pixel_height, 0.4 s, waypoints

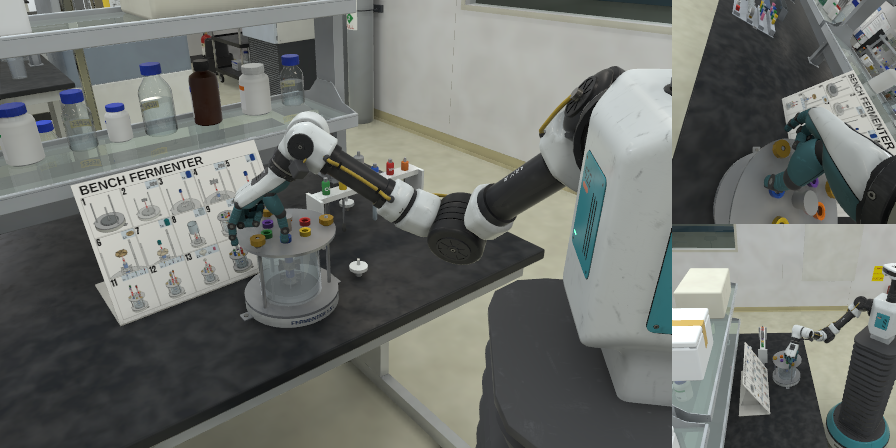R -165 520 946, 0 100 -1, -100 0 -7, 54, tips 15 0 124, 15 94 125, 6 44 74, -10 40 66, -22 40 59. Base. Camera 710, -2 46 89, 100 4 0

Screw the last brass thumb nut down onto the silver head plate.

R270235192500500500499t500500500i500501500m500500500l500500500 B500500500
